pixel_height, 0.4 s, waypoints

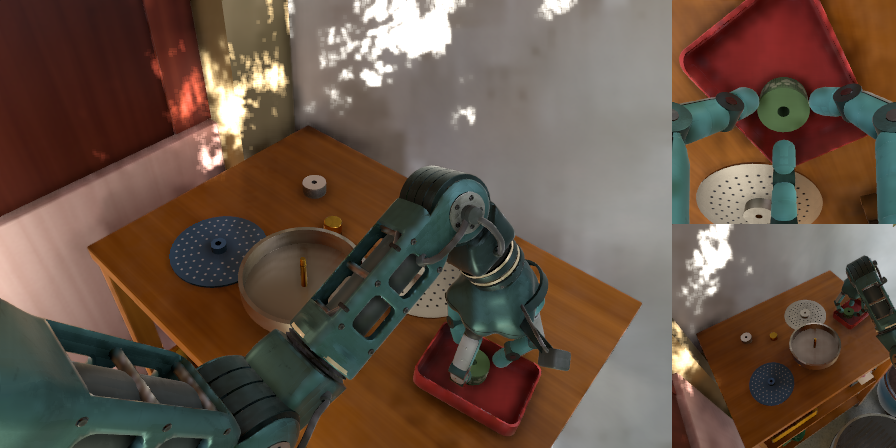R 171 542 352, 0 100 0, -99 0 12, 43, tips 0 -29 152, 26 15 152, -26 15 152. Camera 583, 0 68 73, 100 0 0

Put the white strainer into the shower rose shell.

R477300123499499500505t500498500i502501500m498501500
